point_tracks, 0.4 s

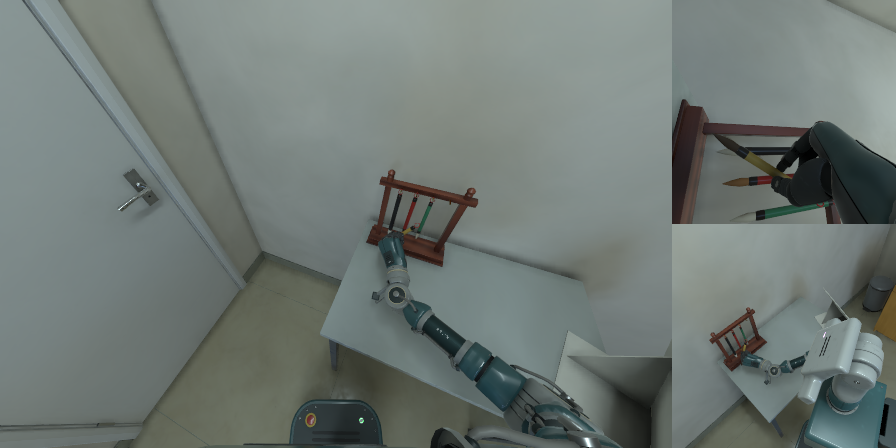R 209 46 755, 57 -43 70, -63 -77 4, 0, tips 15 37 125, 16 58 126, 6 44 65, -10 42 58, -22 41 52. Base. Camera 745, 0 -66 -75
0: (382.0, 255.5, 0.671)
1: (399.1, 238.9, 0.754)
2: (395.3, 234.3, 0.755)
3: (0.015, 0.037, 0.125)
4: (0.016, 0.058, 0.126)
5: (0.006, 0.044, 0.065)
6: (-0.010, 0.042, 0.058)
7: (-0.022, 0.041, 0.052)
base: (0.000, 0.000, 0.000)

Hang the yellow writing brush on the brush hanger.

0: (402.5, 259.5, 0.653)
1: (413.4, 234.1, 0.731)
2: (408.2, 230.7, 0.731)
3: (0.016, 0.046, 0.122)
4: (0.018, 0.047, 0.123)
6: (-0.010, 0.042, 0.057)
7: (-0.021, 0.041, 0.053)
